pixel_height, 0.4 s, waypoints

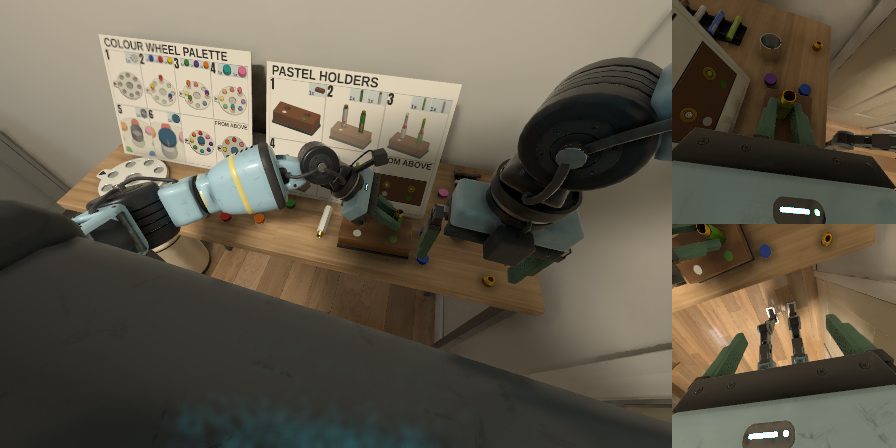R 179 321 164, 0 100 0, 95 0 -30, 110. L 125 460 336, 76 62 -16, -20 0 -98, 20. Base. Head 17 55. Camera 537, 0 82 57, 100 0 0

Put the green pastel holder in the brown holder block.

R468260216 L393218076500500500514
